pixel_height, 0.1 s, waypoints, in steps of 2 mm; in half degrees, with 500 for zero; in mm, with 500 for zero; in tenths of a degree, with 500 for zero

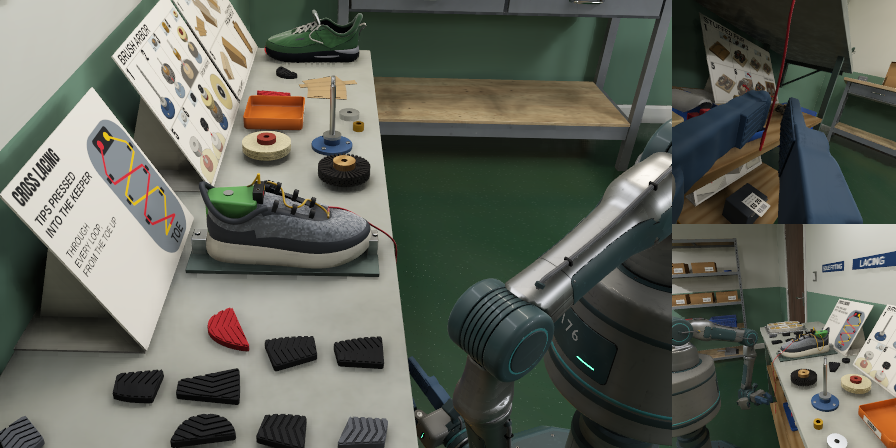R 159 906 914, -51 -24 83, 85 1 53, 15. Base. Camera 1502, 1 54 84, 100 -2 0

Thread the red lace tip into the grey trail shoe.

R402370288499500499500
